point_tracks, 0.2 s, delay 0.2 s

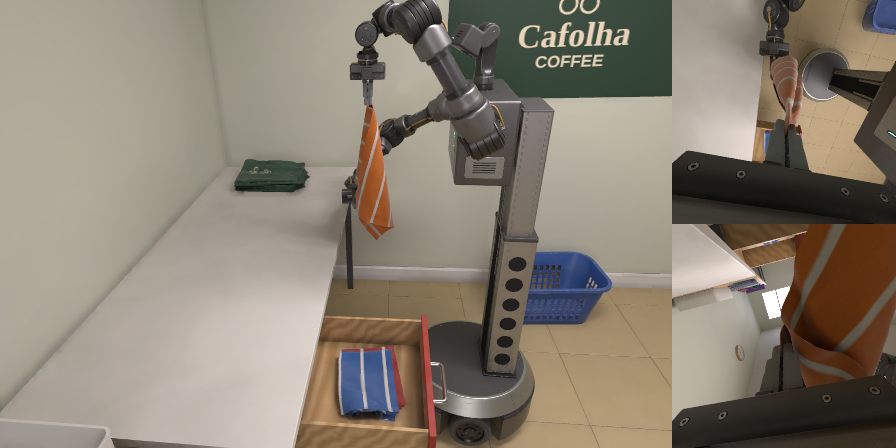R 77 -70 1746, -2 43 -90, 100 -4 -4, 2. L 106 -407 1537, 4 88 46, 99 4 -16, 2. Base. Camera 1723, -4 -89 -46
0: (354.8, 192.5, 1.854)
1: (352.6, 204.4, 1.746)
2: (358.4, 204.2, 1.745)
10: (366.7, 62.4, 1.481)
11: (370.4, 100.2, 1.535)
12: (363.8, 100.3, 1.539)
base: (0.000, 0.000, 0.000)

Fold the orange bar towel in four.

0: (352.2, 188.2, 1.868)
1: (350.0, 199.7, 1.760)
2: (355.3, 199.5, 1.759)
10: (366.7, 62.3, 1.481)
11: (370.2, 100.2, 1.536)
12: (364.1, 100.2, 1.539)
